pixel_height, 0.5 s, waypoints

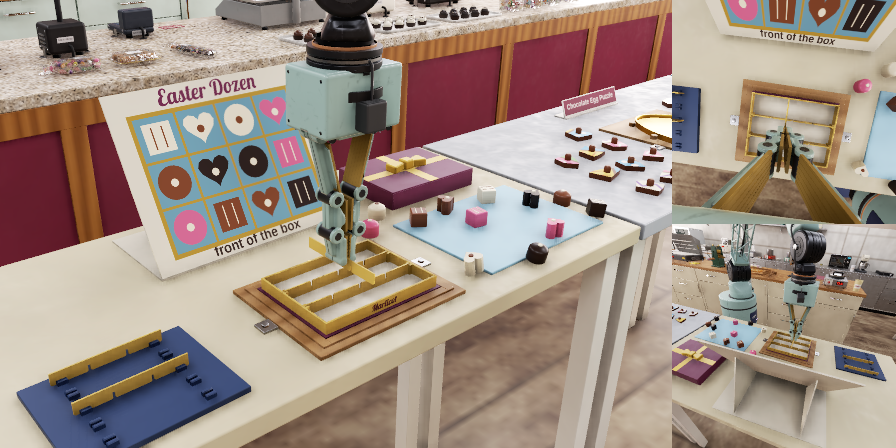R 5 425 841, -2 100 -1, 78 2 63, 1. Base. Camera 503, 0 42 91, 100 0 0

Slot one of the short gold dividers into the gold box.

R348248068501501498499 B500500500
